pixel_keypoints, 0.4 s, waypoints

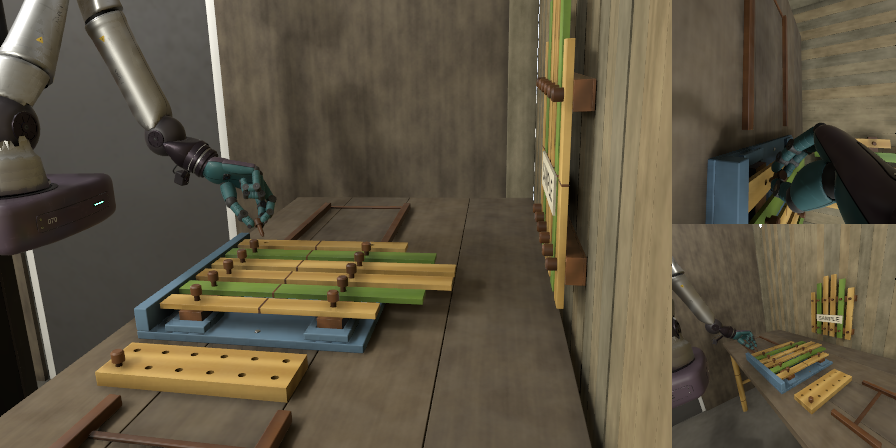R -151 -7 1160, 37 86 -35, 89 -22 41, 7, tips 15 36 124, 24 56 125, 6 60 126, -10 41 57, -21 40 52. Base. Camera 362, -5 -96 -26

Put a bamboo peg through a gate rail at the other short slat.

R405402479416491495426488492t501511497i499496499m500493497r499502498l500500500 B500500500
